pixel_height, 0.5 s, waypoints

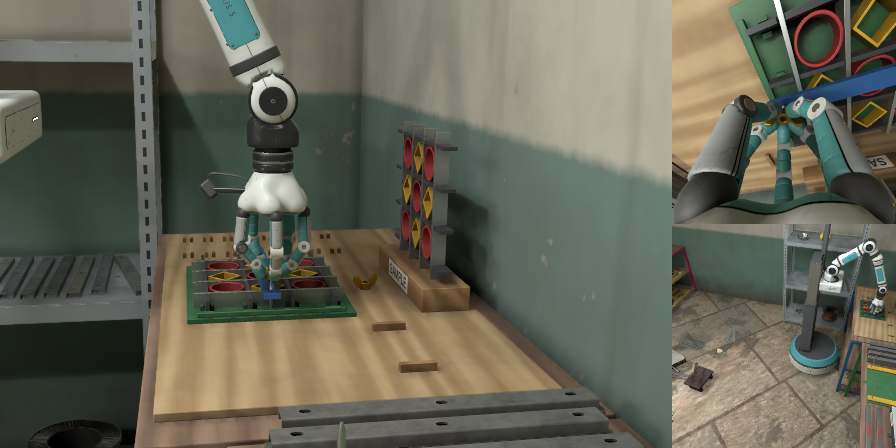R -89 331 1202, 0 100 0, 88 0 47, 13, tips 0 -18 146, 16 -5 146, 8 11 145, -7 10 143, -14 -4 145. Base. Camera 414, 0 21 98, 100 -1 0

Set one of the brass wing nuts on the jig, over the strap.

R272272077501500500487t500507496i488503494m502494498r504495497l506495498 B500501500
